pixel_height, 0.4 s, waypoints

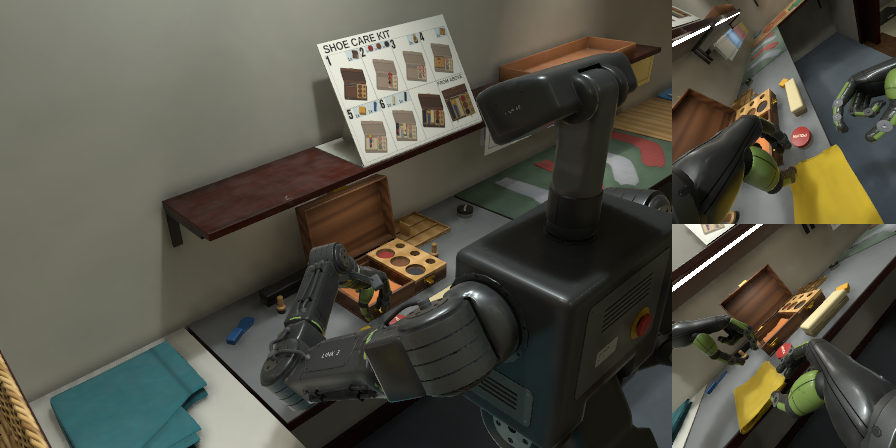R 122 869 1019, -94 27 18, 19 3 98, 27, tips 15 26 124, 24 67 125, 6 68 125, -10 40 66, -21 39 59. L 34 828 1094, 5 100 5, -65 7 -76, 26, tips 15 -26 124, 23 -68 126, 6 -67 125, -10 -40 66, -21 -39 60. Base. Camera 913, -3 48 88, 100 6 0

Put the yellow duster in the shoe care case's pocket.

R417344042505497496523t500488500i500512500m500511500r500500500l500500500 L373311086503495499523t500512500i500488500m500488500r500500500l500500500 B500500500
